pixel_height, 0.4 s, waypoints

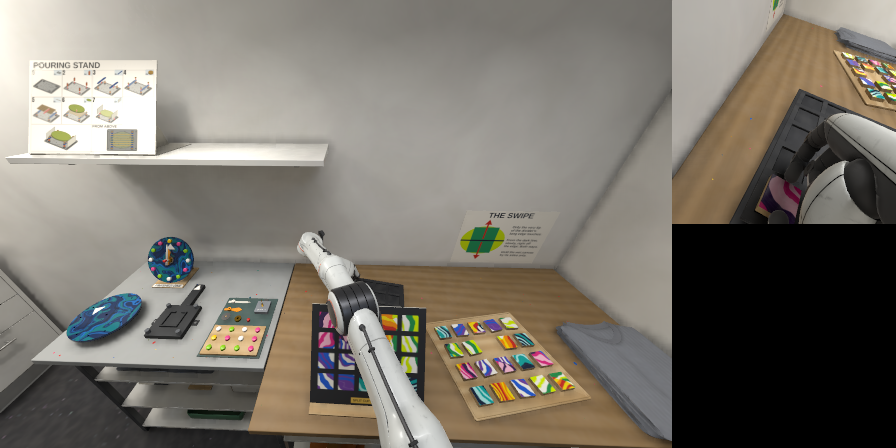R 30 764 792, -1 95 30, 97 7 -21, 23, tips 24 37 155, 24 97 157, 9 64 89, -14 61 80, -31 59 73. Base. Camera 792, 0 50 87, 100 0 0

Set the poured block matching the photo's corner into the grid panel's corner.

R342279024500500500485t501510497i501491497m500500500r499500500l501500500 B500500500
